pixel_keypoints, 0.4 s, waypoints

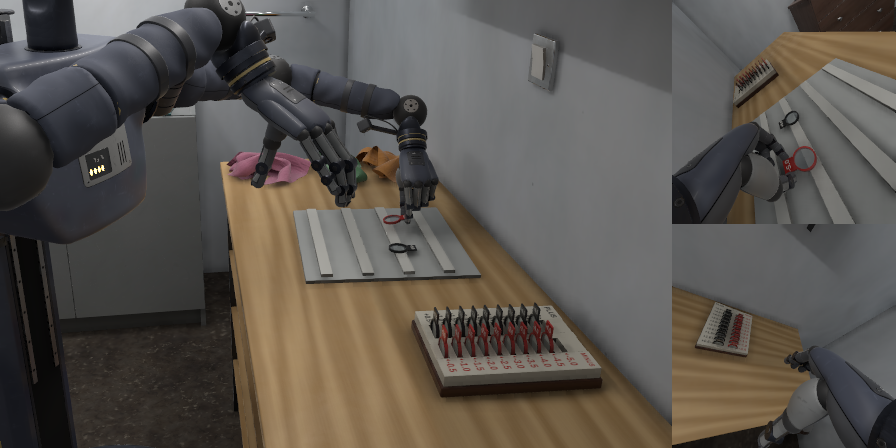R -42 -48 906, -3 92 39, 95 15 -29, 96, tips 15 -12 123, 21 106 124, 4 106 125, -13 107 122, -28 104 102. L 148 -19 1539, -5 93 36, -14 -36 92, 8, tips 15 -31 124, 16 -64 125, 6 -44 70, -10 -40 62, -21 -39 55. Base. Camera 627, 3 -92 -39

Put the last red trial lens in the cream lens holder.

R466298500 L589397437590480439593486442t500494499i500506499m500500495r500499497l500498497 B500500500
